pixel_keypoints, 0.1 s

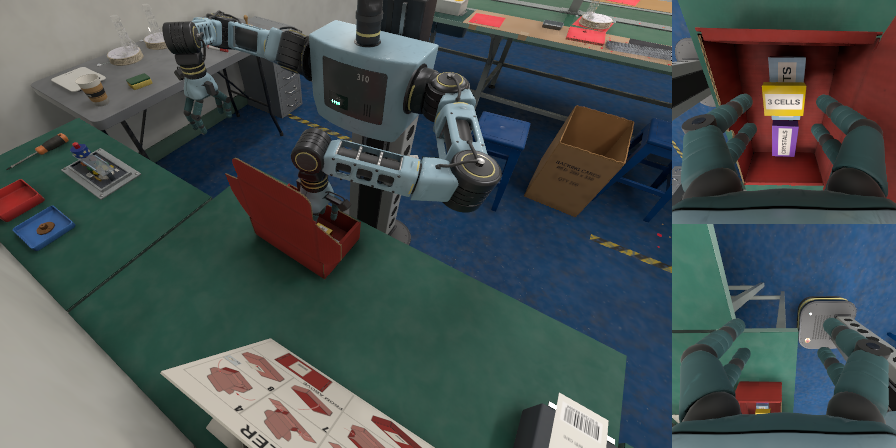R -367 -309 916, 1 62 78, 56 -65 51, 81, tips 19 -48 131, 19 49 131, -19 48 131, -19 -48 131. L -45 -3 774, 1 63 78, -58 64 -51, 66, tips 19 41 131, 19 -41 131, -19 -40 131, -19 41 131. Base. Camera 1489, -1 -63 -78

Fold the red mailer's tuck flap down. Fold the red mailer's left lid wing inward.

R362283500362356497390330502t500500500i500500499m500500500r500500500 L477425454468499456491464463t500501500i500500500m500500500 B500500500
